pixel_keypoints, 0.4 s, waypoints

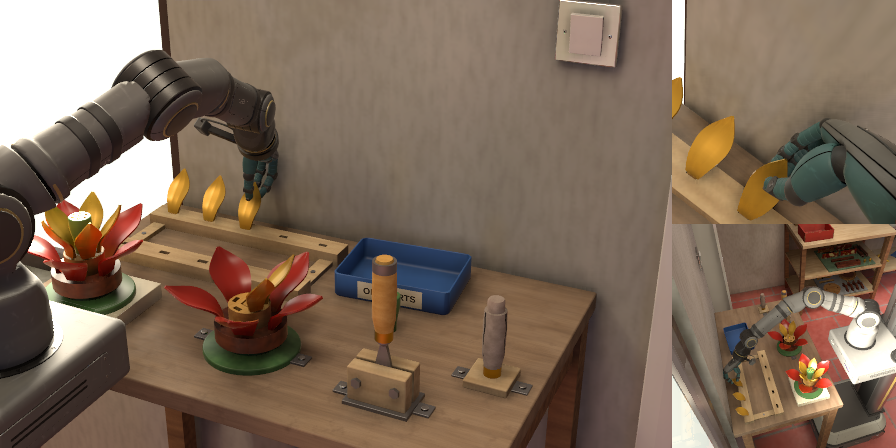R -137 -53 1767, -23 85 48, 44 -35 83, 10, tips 13 28 104, 18 52 105, 3 51 104. Base. Camera 1592, -1 -90 -43

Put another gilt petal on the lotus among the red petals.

R432355500415454502421447498t502511497i500492497m501493496 B500500500
